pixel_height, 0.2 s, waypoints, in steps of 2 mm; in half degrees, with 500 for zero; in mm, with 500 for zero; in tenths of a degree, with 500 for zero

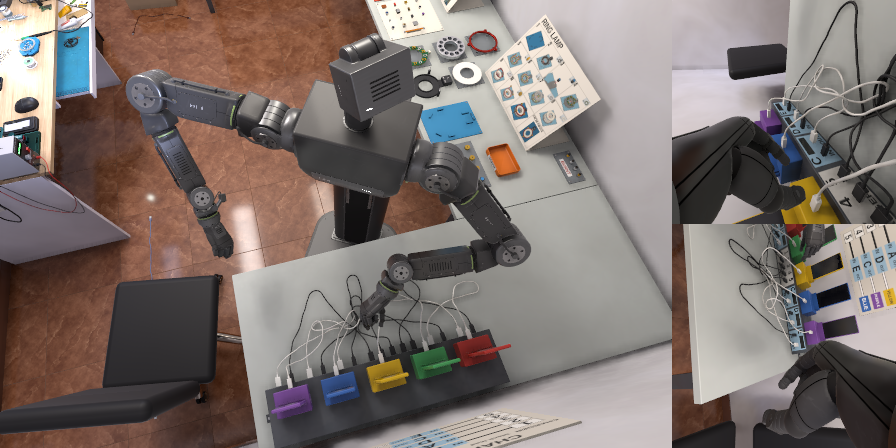R -365 1137 373, -29 90 -32, 74 0 -67, 15, tips 13 20 105, 13 59 105, 6 37 62, -8 34 55, -18 33 50. L 103 1166 153, 18 69 -70, 97 -2 23, 16, tips 13 -20 105, 13 -59 106, 5 -37 62, -8 -34 55, -18 -33 50. Base. Camera 2103, -1 93 38, 100 1 0

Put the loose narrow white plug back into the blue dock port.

R221251483t500500500i500500500m500500499r500500500l500500499 L352329463499498502501t500500500i500500500m500500500r500500500l500500499
